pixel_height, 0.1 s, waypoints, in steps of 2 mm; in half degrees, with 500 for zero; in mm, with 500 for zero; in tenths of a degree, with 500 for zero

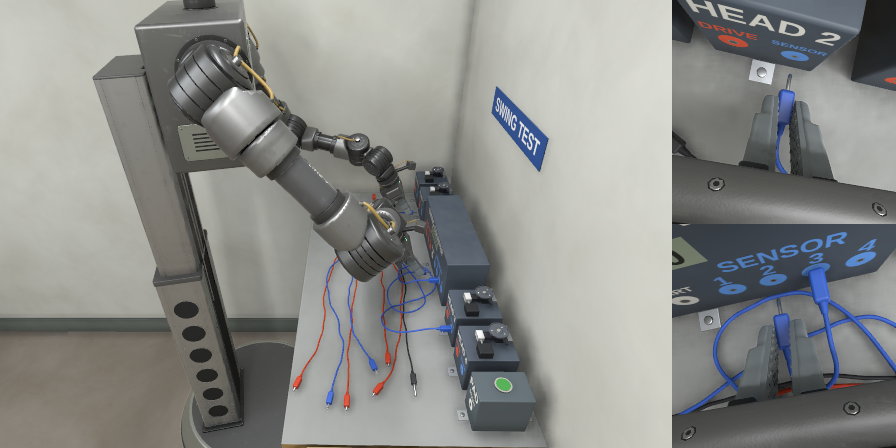R 205 759 898, 57 82 -2, -3 0 -100, 11. L 217 760 1208, 50 87 -1, -3 0 -100, 11. Base. Camera 1590, -2 56 83, 100 3 0

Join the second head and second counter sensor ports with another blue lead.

R421268416500500500489 L409208416500500500489 B500500500
